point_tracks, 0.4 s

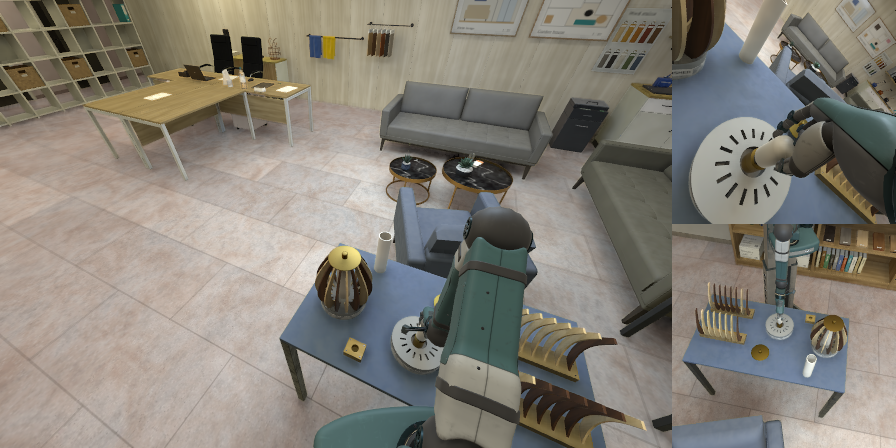R 306 366 908, 0 75 66, 38 -61 69, 12, tips 0 28 123, 27 65 125, 6 44 69. Base. Camera 1820, 0 -75 -66
0: (431.0, 309.8, 0.828)
1: (421.8, 332.0, 0.897)
2: (423.1, 323.8, 0.919)
3: (0.000, 0.028, 0.123)
4: (0.027, 0.065, 0.125)
5: (0.006, 0.044, 0.069)
base: (0.000, 0.000, 0.000)

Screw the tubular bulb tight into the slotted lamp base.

0: (432.2, 310.0, 0.827)
1: (423.1, 330.6, 0.900)
2: (424.0, 325.5, 0.914)
3: (0.018, 0.037, 0.121)
4: (0.017, 0.055, 0.122)
base: (0.000, 0.000, 0.001)
